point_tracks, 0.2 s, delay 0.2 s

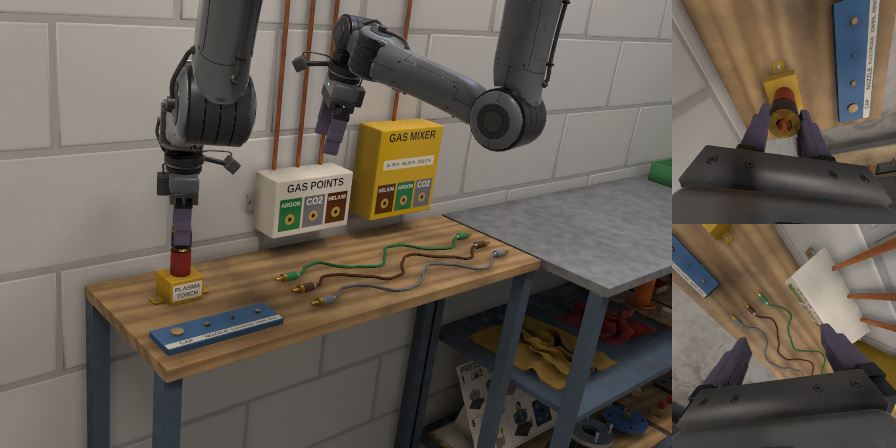R -18 -170 1419, -26 86 43, -17 -48 86, 94. L -284 18 1315, -11 93 35, 24 37 -90, 37. Base. Camera 636, 11 -93 -35
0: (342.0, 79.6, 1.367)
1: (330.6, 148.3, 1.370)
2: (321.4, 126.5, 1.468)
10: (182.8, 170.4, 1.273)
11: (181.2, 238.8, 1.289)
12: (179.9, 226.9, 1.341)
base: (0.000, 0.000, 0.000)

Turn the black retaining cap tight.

0: (342.0, 79.7, 1.367)
1: (330.6, 148.4, 1.370)
2: (321.5, 126.6, 1.468)
10: (182.6, 170.5, 1.273)
11: (172.0, 236.4, 1.295)
12: (188.9, 229.4, 1.335)
